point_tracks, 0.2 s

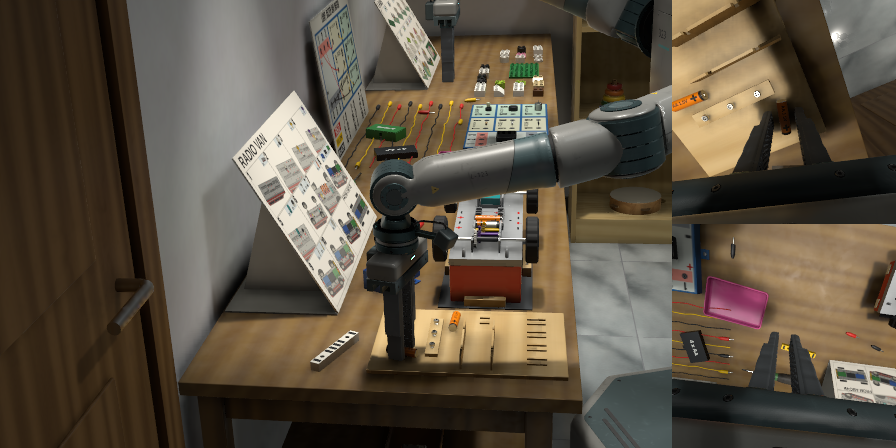R 244 -323 2163, 6 93 36, -18 37 -91, 16. L 101 188 1541, 6 93 36, -44 35 -83, 31. Base. Camera 760, -6 -93 -36
0: (446.2, 18.8, 2.120)
1: (448.0, 72.4, 2.179)
2: (446.7, 76.2, 2.147)
10: (397.5, 273.9, 1.497)
11: (394.1, 352.1, 1.520)
12: (406.8, 337.3, 1.562)
base: (0.000, 0.000, 0.000)

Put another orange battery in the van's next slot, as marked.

0: (446.2, 18.8, 2.120)
1: (448.0, 72.4, 2.180)
2: (446.6, 76.2, 2.147)
10: (398.0, 273.7, 1.498)
11: (394.1, 352.0, 1.520)
12: (406.8, 337.3, 1.562)
